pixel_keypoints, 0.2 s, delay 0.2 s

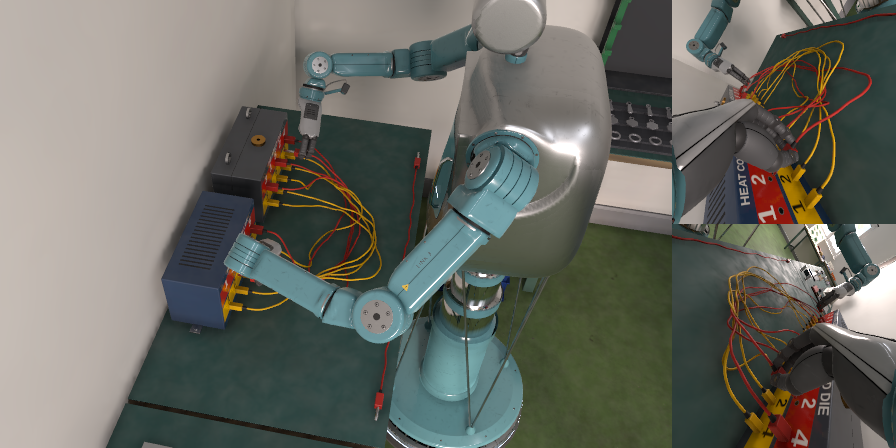R -82 -190 1760, -24 65 72, -4 73 -68, 10, tips 15 35 124, 24 59 125, 6 60 125. L -161 114 1477, -23 61 76, -34 68 -65, 9, tips 15 -34 124, 24 -58 125, 6 -59 125. Base. Camera 2048, 3 -68 -73

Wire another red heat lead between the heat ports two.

R476336502467385500466394503t499512496i499495498m499493497 L433527499423581502427571498t500490497i499505498m500505497 B500500500
